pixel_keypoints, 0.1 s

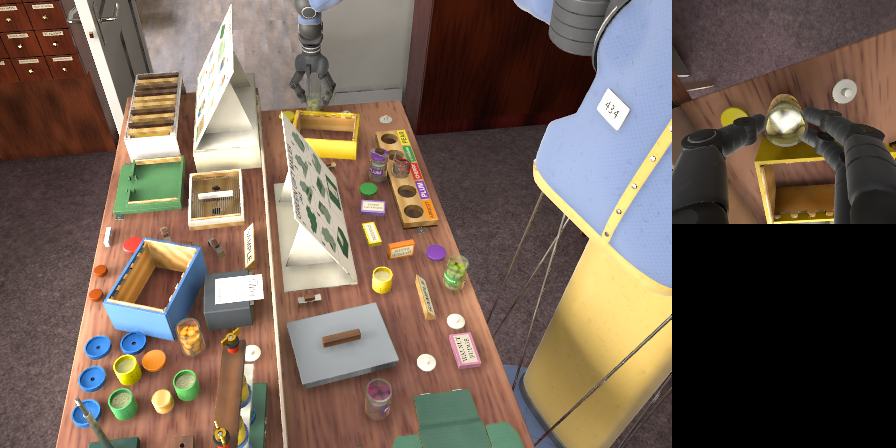R -77 -427 1949, 0 69 72, 97 17 -17, 44, tips 0 -34 176, 15 33 178, -15 32 177. Base. Camera 1956, 0 -70 -72

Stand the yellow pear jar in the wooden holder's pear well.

R476264498470308498484312499t500526491i500478494m500480494 B500500500
